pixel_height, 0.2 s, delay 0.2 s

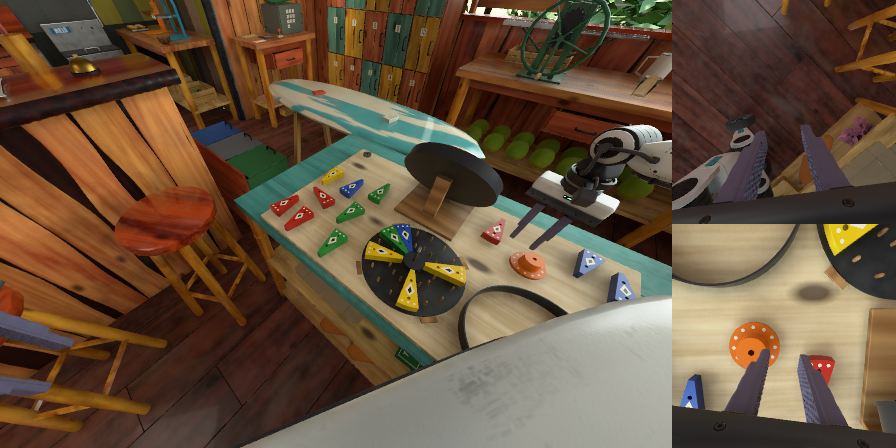R 487 458 351, -1 100 0, -62 0 78, 37. L -413 371 60, 1 100 0, -19 0 98, 45. Base. Head -18 49. Camera 555, 0 75 66, 100 0 0

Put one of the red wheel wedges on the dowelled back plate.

R513220079500488499500 L045364183500500500500 B500500500
